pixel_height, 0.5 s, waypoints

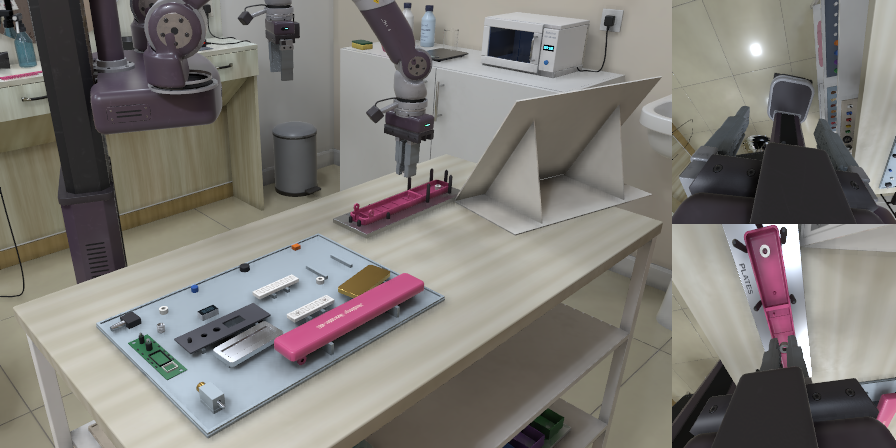R 148 477 1258, -1 100 -1, 67 0 -74, 13. L -135 337 1569, 0 100 0, 34 0 -94, 94. Base. Camera 572, 0 43 90, 100 0 0

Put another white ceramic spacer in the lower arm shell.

R421180053501500499487 L280070236500500500500 B500500501
